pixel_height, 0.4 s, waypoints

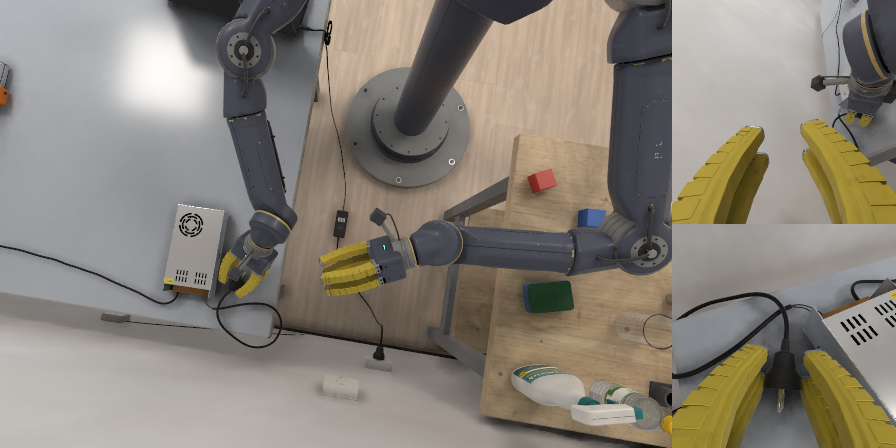R -255 1095 -32, -49 65 -59, -77 0 64, 33. L -26 872 -10, -96 9 -27, -9 82 57, 34. Camera 1122, 0 99 11, 100 0 0

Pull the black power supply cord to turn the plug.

R233282045499500500467 L323274248497506498499
